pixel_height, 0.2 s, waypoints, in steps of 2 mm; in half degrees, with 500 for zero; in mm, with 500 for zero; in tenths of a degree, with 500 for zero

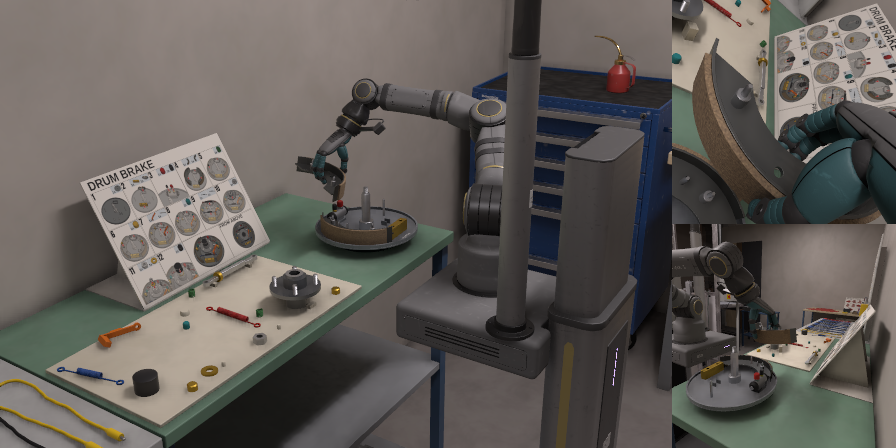R -31 657 1876, -1 100 0, -90 -1 -43, 35, tips 12 15 104, 20 64 105, 5 61 105. Base. Camera 1689, -1 38 92, 100 3 0

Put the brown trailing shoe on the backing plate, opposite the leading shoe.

R359170519500472499485t501512498i499493499m500496498 B500500500
